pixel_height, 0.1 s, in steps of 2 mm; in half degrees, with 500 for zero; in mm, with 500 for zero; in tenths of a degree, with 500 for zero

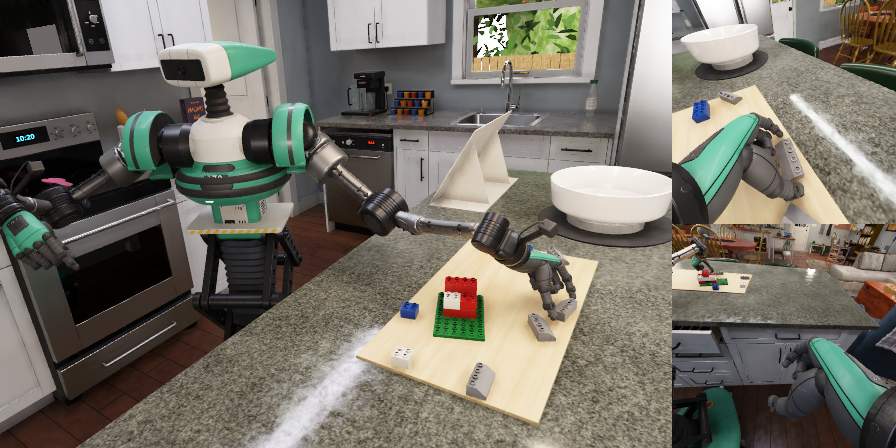R -594 391 891, 40 87 29, 57 1 -82, 31, tips 15 15 124, 15 79 125, 7 44 74, -10 40 66, -21 39 60. L 421 520 809, 35 87 -36, -72 0 -70, 54, tips 15 1 124, 15 -93 125, 6 -43 74, -10 -40 66, -22 -39 60. Base. Camera 1468, -3 36 93, 100 7 0

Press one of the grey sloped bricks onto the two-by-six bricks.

R070259539500500500501t500500500i500500500m500500500r500500500l500499500 L562303473500500500501t500500500i500500500m500500500r500500499l500500500 B500500500
